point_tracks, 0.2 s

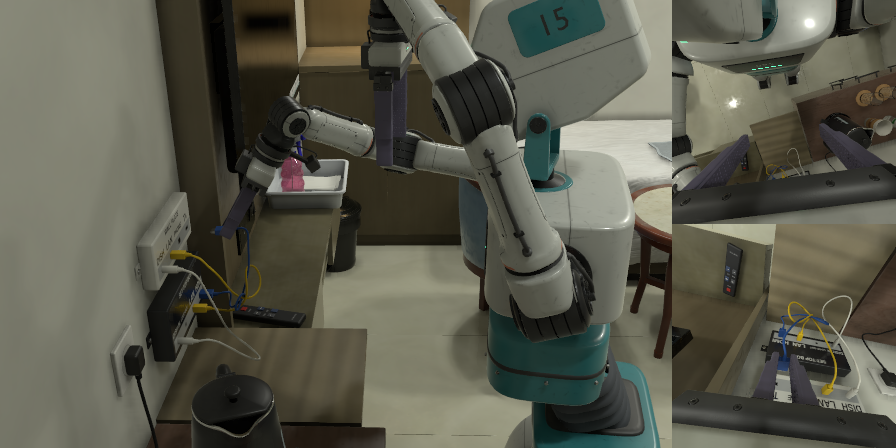R -211 8 1514, -48 79 37, 0 42 -91, 20. L 90 -129 1234, 4 91 42, -23 41 -88, 128. Base. Camera 909, -4 -91 -42
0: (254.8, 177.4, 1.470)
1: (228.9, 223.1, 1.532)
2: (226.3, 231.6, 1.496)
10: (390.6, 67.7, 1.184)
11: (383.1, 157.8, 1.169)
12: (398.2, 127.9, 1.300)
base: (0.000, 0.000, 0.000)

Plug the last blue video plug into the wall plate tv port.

0: (241.6, 175.1, 1.472)
1: (216.1, 222.2, 1.528)
2: (214.2, 226.5, 1.510)
10: (390.6, 67.7, 1.184)
11: (383.2, 157.8, 1.170)
12: (398.3, 127.9, 1.300)
